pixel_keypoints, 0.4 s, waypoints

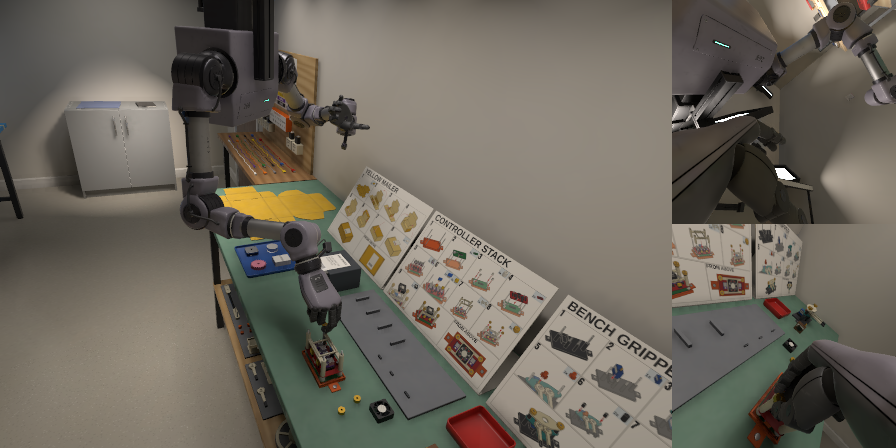R -26 241 952, -7 89 45, 61 40 -69, 7, tips 14 35 124, 21 58 126, 5 55 125, -11 40 59, -27 38 54. L 51 -328 1239, 51 24 -82, 80 22 56, 96, tips 15 12 123, 26 -105 124, 5 -106 125, -16 -106 122, -40 -102 103. Base. Camera 727, 7 -89 -44

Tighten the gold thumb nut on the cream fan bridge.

R492586500490643499488650500t502514495i499491497m500494497r500501497l500502497 L496343500t500500500i500500500m500500500 B500500500
